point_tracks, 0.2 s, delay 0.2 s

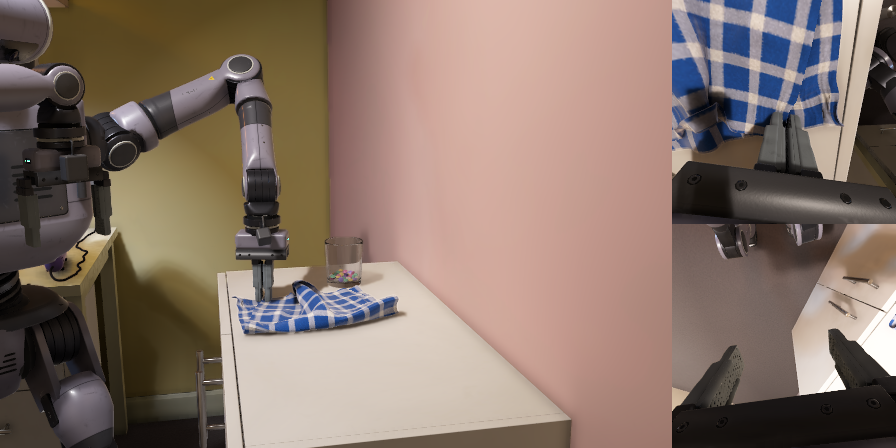R -388 12 996, 1 98 20, 70 -15 70, 94. L -139 134 1316, 0 98 19, -100 -1 4, 7. Camera 1207, -1 -98 -20
0: (60.6, 148.3, 0.972)
1: (28.6, 237.5, 0.956)
2: (104.8, 225.0, 1.036)
10: (261.3, 231.8, 1.293)
11: (255.9, 292.8, 1.317)
12: (269.7, 293.0, 1.316)

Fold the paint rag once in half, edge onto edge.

0: (60.6, 148.3, 0.972)
1: (28.6, 237.4, 0.956)
2: (104.9, 224.9, 1.036)
10: (250.8, 217.8, 1.292)
11: (247.2, 279.2, 1.316)
12: (257.6, 279.3, 1.315)
